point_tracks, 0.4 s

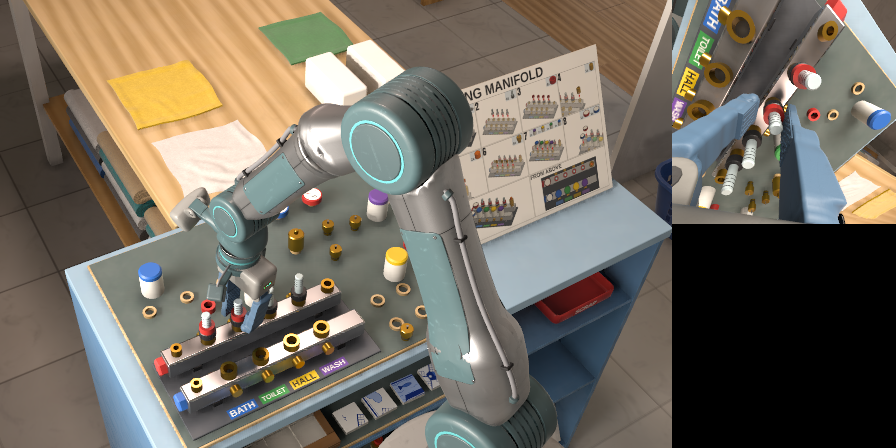R -167 136 1379, -16 63 76, -76 -57 32, 32. Base. Camera 1172, 5 -71 -70
0: (237.4, 262.6, 1.288)
1: (243.5, 316.7, 1.370)
2: (220.4, 297.4, 1.387)
base: (0.000, 0.000, 0.000)

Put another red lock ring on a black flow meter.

0: (236.2, 256.8, 1.281)
1: (242.5, 311.6, 1.364)
2: (219.3, 292.2, 1.380)
